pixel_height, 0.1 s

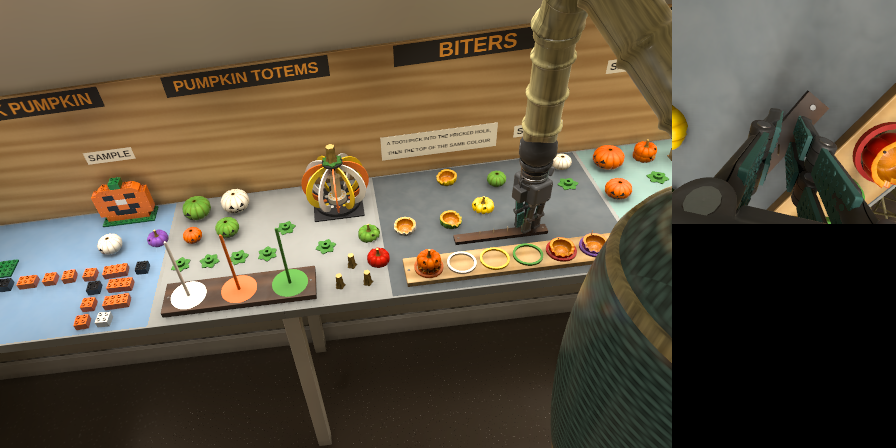R 379 1020 1072, 1 100 0, 44 0 -90, 16. Base. Camera 1054, -8 67 74, 99 12 0

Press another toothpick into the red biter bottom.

R526220035500500500500 B500500500
